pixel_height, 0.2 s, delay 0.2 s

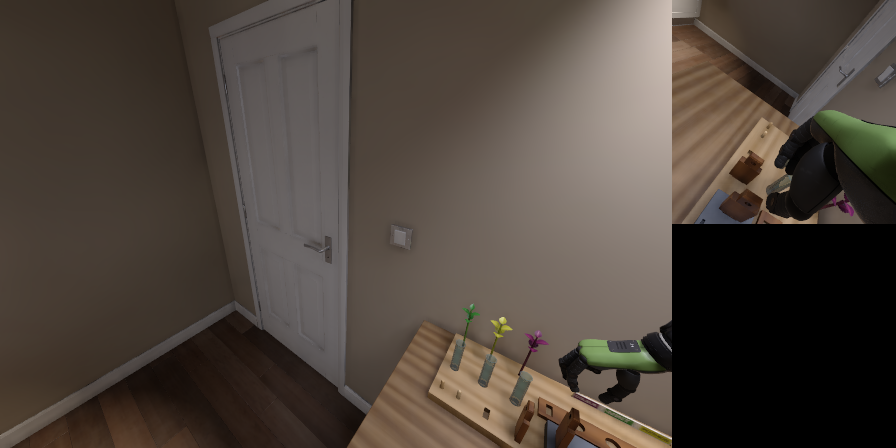R 523 511 330, 1 100 -1, -78 1 62, 29, tips 15 24 125, 24 68 125, 6 69 125, -10 40 66. Base. Head -1 23. Camera 745, 0 39 92, 100 0 0

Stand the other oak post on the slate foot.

R582388229503500499502t500500500i500502500m500501500r500500500 B500500500
